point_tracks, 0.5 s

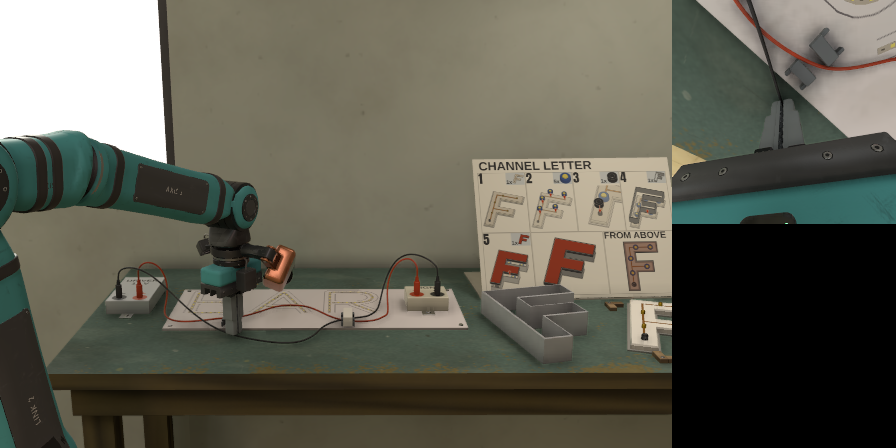R -183 184 1418, 1 97 24, 57 -20 80, 2. Camera 533, 0 -97 -24
0: (230.2, 261.5, 1.389)
1: (228.7, 327.5, 1.409)
2: (237.0, 323.7, 1.427)

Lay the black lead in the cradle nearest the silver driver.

0: (230.0, 261.5, 1.389)
1: (226.1, 328.6, 1.404)
2: (239.2, 322.5, 1.432)
